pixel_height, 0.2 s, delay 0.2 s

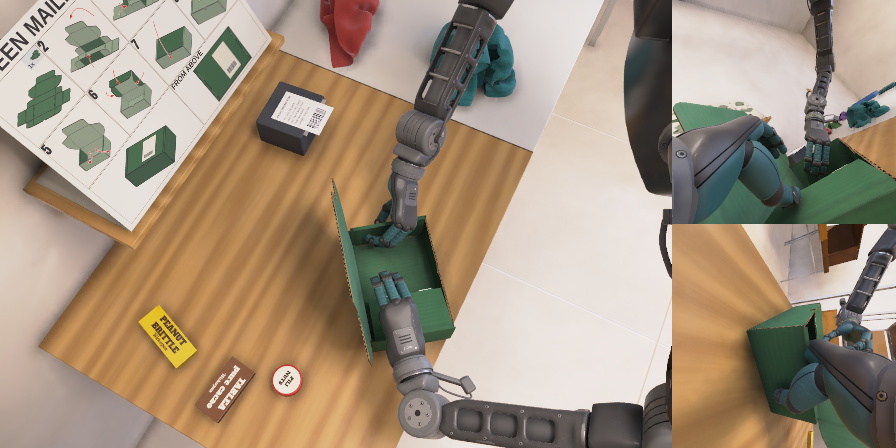R 36 1102 496, -66 72 -19, 32 5 -94, 3, tips 19 44 123, 21 62 124, 5 61 124, -12 59 120. L 63 1027 336, -18 67 72, 18 74 -65, 53, tips 16 -15 125, 21 -83 125, 4 -83 125, -12 -84 122. Base. Camera 1138, -4 91 42, 100 4 0

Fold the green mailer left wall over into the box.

R376231024501499504497t501527485i499486495m499495497r500499500 L398306137500499500508t499508500i500500500m500500500r500500500 B500500500
